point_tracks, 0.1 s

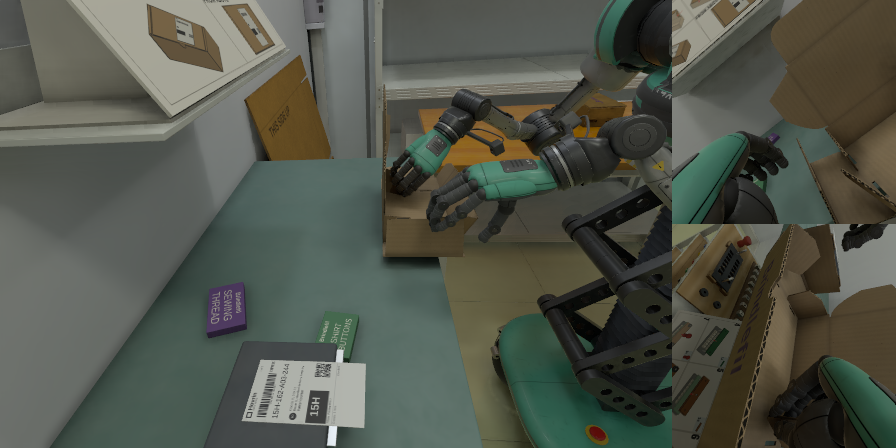R 157 -78 812, -46 57 68, -48 49 -73, 0, tips 10 39 123, 22 51 126, 4 51 125, -12 51 120, -28 49 109. L 188 1 542, -30 75 58, 94 34 4, 66, tips 15 -6 125, 21 -87 126, 4 -87 126, -13 -88 122, -27 -87 110. Base. Camera 1201, -7 -84 -54
0: (439.2, 150.9, 0.730)
1: (405.8, 186.5, 0.819)
2: (402.9, 190.2, 0.805)
3: (0.010, 0.039, 0.123)
4: (0.022, 0.051, 0.126)
5: (0.004, 0.051, 0.125)
6: (-0.012, 0.051, 0.120)
7: (-0.028, 0.049, 0.109)
10: (505.7, 155.1, 0.472)
11: (485.9, 233.5, 0.544)
12: (433.3, 214.1, 0.540)
13: (0.015, -0.006, 0.125)
14: (0.021, -0.087, 0.126)
15: (0.004, -0.087, 0.126)
16: (-0.013, -0.088, 0.122)
17: (-0.027, -0.087, 0.110)
base: (0.000, 0.000, 0.000)

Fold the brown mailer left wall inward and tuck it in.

0: (437.3, 158.1, 0.739)
1: (405.7, 193.1, 0.829)
2: (402.8, 197.0, 0.814)
3: (0.021, 0.074, 0.105)
4: (0.019, 0.031, 0.115)
5: (0.005, 0.041, 0.120)
6: (-0.012, 0.050, 0.119)
7: (-0.027, 0.048, 0.109)
10: (507.7, 168.2, 0.481)
11: (489.5, 243.9, 0.552)
12: (437.9, 228.7, 0.542)
17: (-0.027, -0.090, 0.109)
